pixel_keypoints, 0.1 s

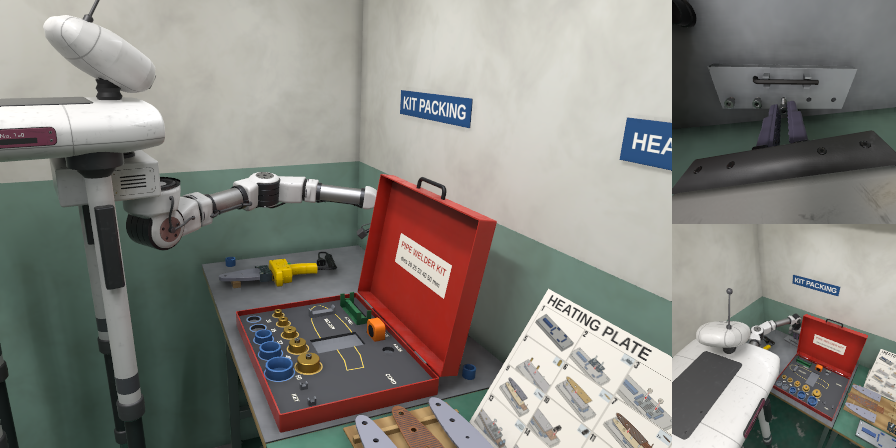R 167 137 1613, 7 93 35, -47 -28 84, 12. Base. Camera 676, 1 -95 -30

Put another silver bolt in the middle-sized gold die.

R542502494545558497541555491 B500500500
